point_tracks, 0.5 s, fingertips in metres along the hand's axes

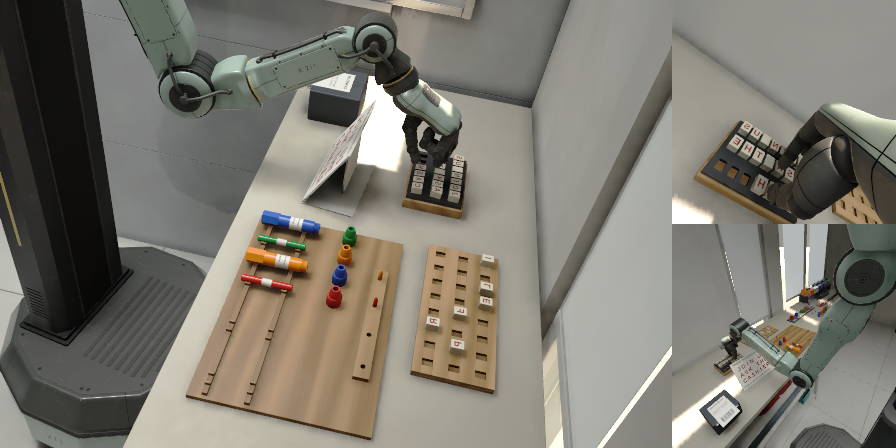R 174 -126 1259, -7 75 66, 96 22 -15, 11, tips 19 35 148, 21 77 150, 8 54 76, -14 51 68. Base. Camera 805, 11 -74 -67
0: (437.5, 102.0, 1.179)
1: (418.6, 154.9, 1.261)
2: (434.5, 158.3, 1.256)
3 thumb: (0.019, 0.035, 0.148)
4 index: (0.021, 0.077, 0.150)
5 middle: (0.008, 0.054, 0.076)
6 ring: (-0.014, 0.051, 0.068)
base: (0.000, 0.000, 0.000)

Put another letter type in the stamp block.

0: (482.3, 142.2, 1.088)
1: (457.4, 196.2, 1.169)
2: (474.4, 200.2, 1.165)
3 thumb: (0.020, 0.036, 0.148)
4 index: (0.021, 0.078, 0.150)
5 middle: (0.008, 0.052, 0.090)
6 ring: (-0.013, 0.049, 0.080)
